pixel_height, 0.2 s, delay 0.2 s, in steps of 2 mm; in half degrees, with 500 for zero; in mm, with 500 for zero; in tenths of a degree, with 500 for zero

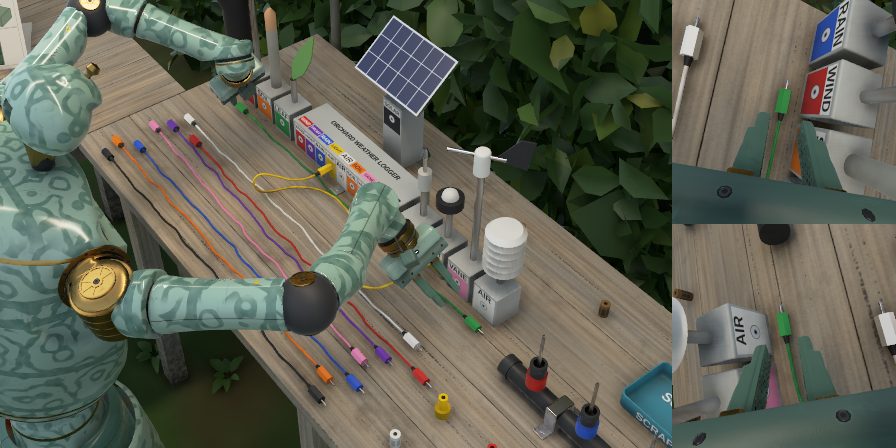R 147 1364 1187, 60 76 -25, -74 40 -54, 27. L -256 1362 1768, -7 85 52, 78 -28 55, 27. Base. Camera 2279, -2 71 71, 100 3 0

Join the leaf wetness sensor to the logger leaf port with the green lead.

R453300448500500500500 L239097449500500500500 B500500500
